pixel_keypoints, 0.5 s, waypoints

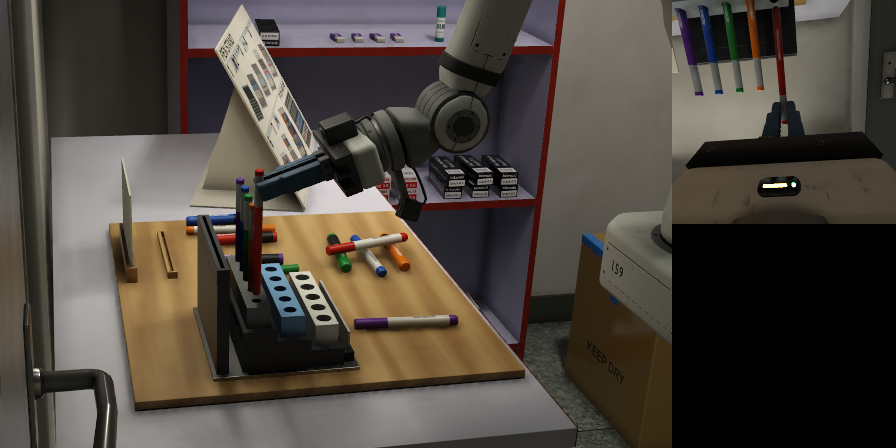R -76 -41 1214, -93 36 -11, 24 35 -90, 9. Base. Camera 630, 4 -93 -36

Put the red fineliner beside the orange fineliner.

R528404504429458502431466508 B500500500
